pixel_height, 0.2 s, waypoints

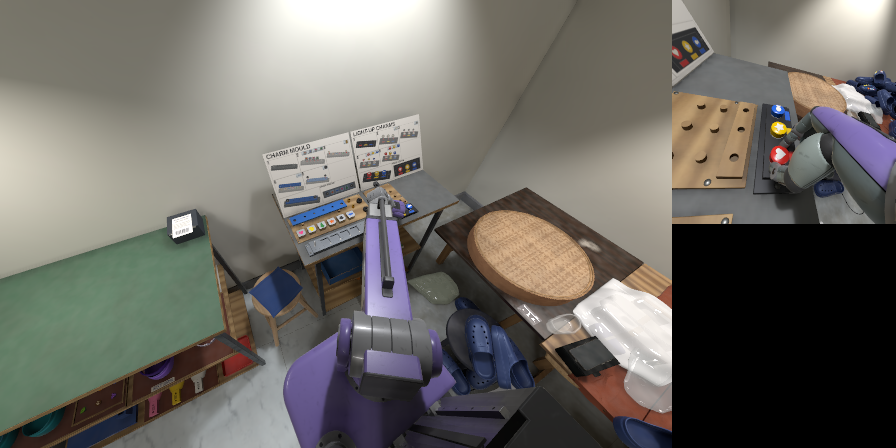R 264 777 713, -2 94 35, 100 0 6, 7, tips 16 29 122, 15 69 123, 7 33 78, -8 30 70, -18 31 63. Base. Head -31 50. Camera 814, 0 77 64, 100 0 0

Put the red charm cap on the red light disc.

R391212037500500500493t500501500i500499500m500500500r500500499l501500500 E500500
